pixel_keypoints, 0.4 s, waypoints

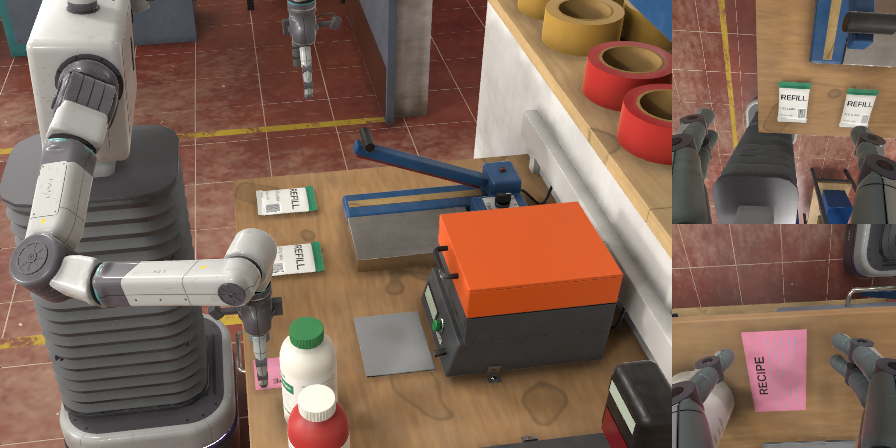R -138 242 1575, 2 80 60, -13 -59 80, 94, tips 0 -58 146, 12 53 147, -12 53 147. L -68 -325 1877, 2 80 60, 13 59 -80, 126, tips 0 75 145, 12 -74 147, -12 -74 147. Camera 1171, -2 -80 -60

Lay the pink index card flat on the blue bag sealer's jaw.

R423632501429732505426676496t500508501i500493500m500493500 L466201500
